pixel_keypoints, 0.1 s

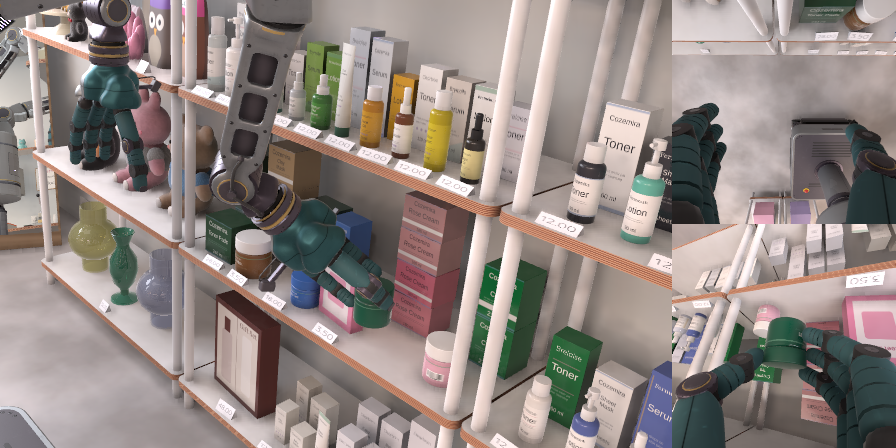R 61 122 1335, 64 58 51, -44 -27 86, 68, tips 0 -47 231, 37 41 234, 0 49 235, -37 38 234. L -509 -135 1643, -8 92 38, 68 33 -65, 202, tips 0 120 232, 37 -117 235, 0 -117 235, -37 -117 235. Camera 798, 8 -92 -38

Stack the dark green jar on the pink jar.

R517544509567614502553593496t500513497i500495498m500486496r500496499 L276334500i500500500m500500500r500500500
